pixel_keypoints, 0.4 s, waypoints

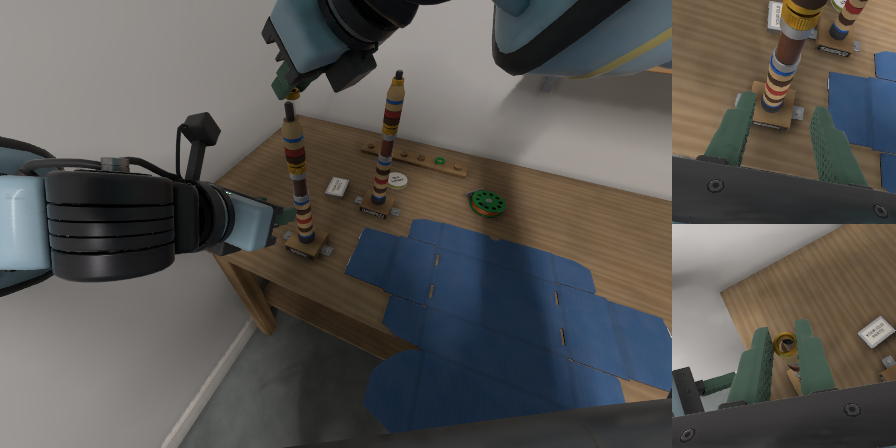R -54 -169 312, -54 4 84, 69 -55 47, 19. L -92 -22 385, 32 -10 94, 91 31 -27, 43. Base. Head -6 49. Camera 1258, 0 -66 -75

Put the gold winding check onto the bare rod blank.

R501212585439310560460298551 L376485498456486500419467499 B500500500 E500500
